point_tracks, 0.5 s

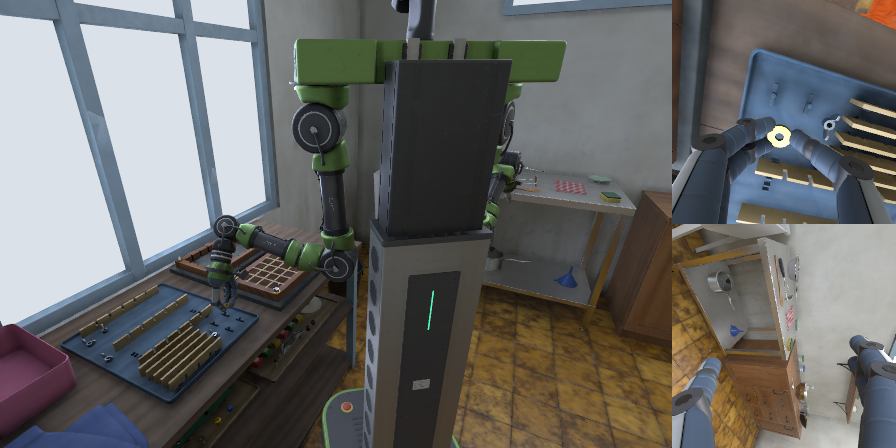R 730 -168 1402, 61 -5 79, 17 -97 -19, 126, tips 0 -75 146, 12 74 147, -12 74 147. L -338 248 1049, 1 92 39, -25 38 -89, 13, tips 0 13 144, 12 -17 146, -12 -17 146. Base. Camera 721, -1 -92 -40
0: (507.0, 180.6, 1.307)
1: (508.2, 199.5, 1.416)
2: (517.8, 164.2, 1.388)
3: (0.000, -0.075, 0.146)
4: (0.012, 0.074, 0.147)
5: (-0.012, 0.074, 0.147)
10: (219.4, 269.9, 1.002)
11: (222.0, 307.0, 1.035)
12: (227.7, 300.6, 1.064)
13: (0.000, 0.013, 0.144)
14: (0.012, -0.017, 0.146)
15: (-0.012, -0.017, 0.146)
base: (0.000, 0.000, 0.000)

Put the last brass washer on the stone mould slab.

0: (506.8, 180.6, 1.307)
1: (508.1, 199.5, 1.416)
2: (517.6, 164.2, 1.389)
10: (219.0, 226.5, 1.142)
11: (221.6, 258.8, 1.185)
12: (227.1, 256.9, 1.196)
13: (0.000, 0.001, 0.140)
14: (0.012, -0.006, 0.142)
15: (-0.012, -0.005, 0.143)
